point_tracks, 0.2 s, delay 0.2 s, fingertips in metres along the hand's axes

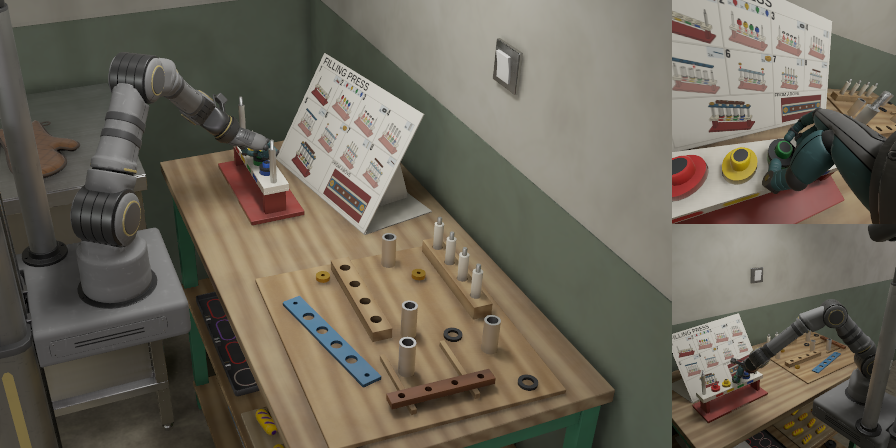R -176 -157 2070, 15 49 86, 95 18 -27, 19, tips 15 17 91, 14 60 92, 5 38 52. Base. Camera 1085, 0 -84 -54
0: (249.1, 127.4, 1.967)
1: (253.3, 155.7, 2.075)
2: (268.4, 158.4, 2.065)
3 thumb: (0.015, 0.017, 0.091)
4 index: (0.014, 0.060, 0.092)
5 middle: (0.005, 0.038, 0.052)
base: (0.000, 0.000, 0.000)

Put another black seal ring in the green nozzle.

0: (249.3, 127.2, 1.967)
1: (251.3, 155.2, 2.076)
2: (270.7, 158.7, 2.063)
3 thumb: (0.012, 0.008, 0.091)
4 index: (0.013, 0.070, 0.091)
5 middle: (0.005, 0.037, 0.056)
